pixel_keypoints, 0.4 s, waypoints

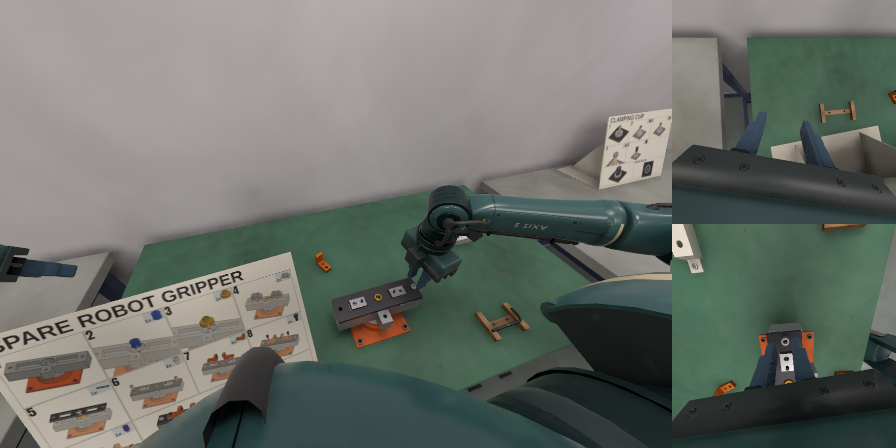R 188 125 519, 0 73 69, 42 62 -66, 21. L -488 79 381, 1 30 95, 100 0 -1, 48. Base. Head -17 43. Camera 1422, 0 -73 -68

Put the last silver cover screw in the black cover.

R600511486578553493594567510 L115553500
